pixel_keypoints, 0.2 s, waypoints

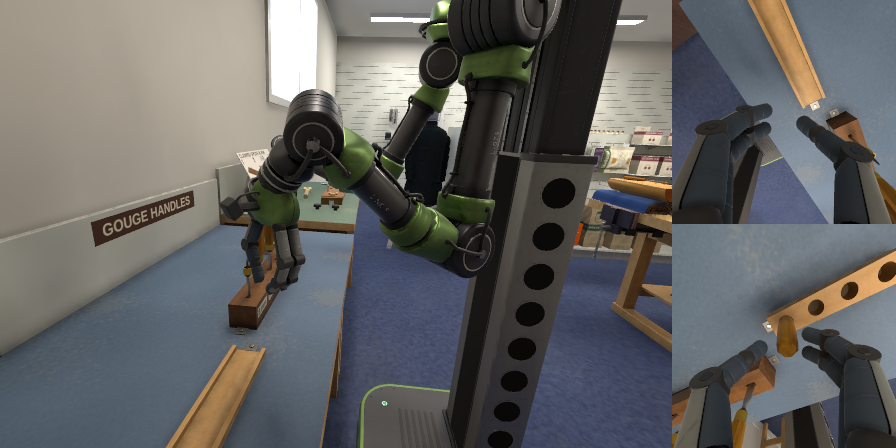R -225 -23 1081, -4 96 28, 47 -22 85, 37, tips 0 -27 145, 12 28 146, -12 27 146. L -104 82 487, -10 97 21, -77 -21 60, 27, tips 0 23 146, 12 -21 147, -12 -21 147. Base. Camera 1185, 4 -96 -28

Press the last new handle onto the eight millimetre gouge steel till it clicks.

R433442503429496507438492499t500504500i500496500m500496500 L436463500421570503443586497t500500500i500499500m500500500 B500500500
